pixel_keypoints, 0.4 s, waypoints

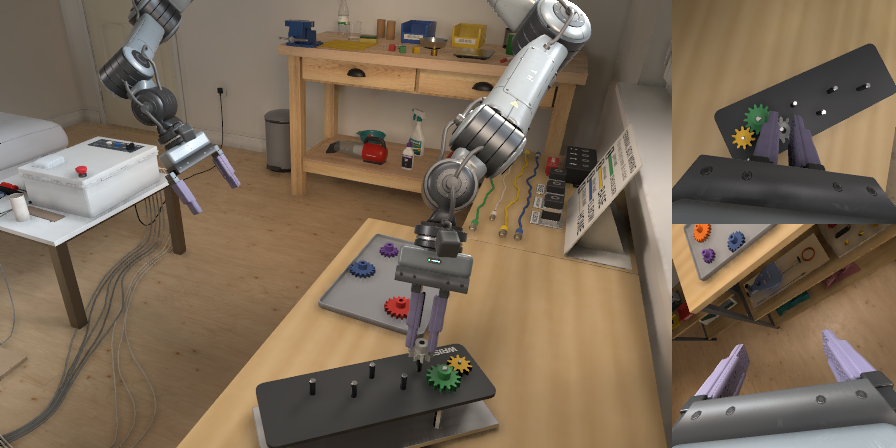R -251 -60 1048, 50 83 26, -62 55 -55, 94. L 115 155 678, -17 98 -2, -95 -16 27, 17. Base. Camera 573, 2 -88 -47

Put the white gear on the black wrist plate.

R345380500 L599549507577677503591682510 B500500500
